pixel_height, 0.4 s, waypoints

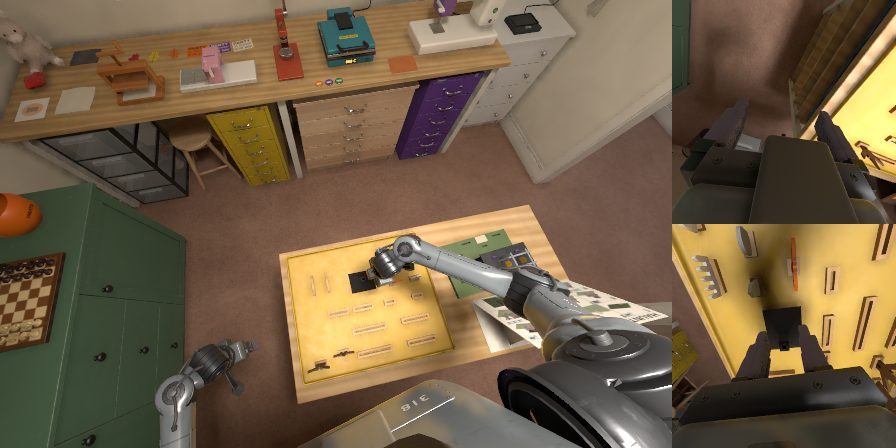R 149 919 153, 0 100 0, 27 0 -96, 40. L -308 893 -98, 0 100 0, 89 0 45, 93. Base. Head -23 69. Camera 1051, 0 93 36, 100 0 0

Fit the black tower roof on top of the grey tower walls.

R364277104500507500500 L239352158 B500500500
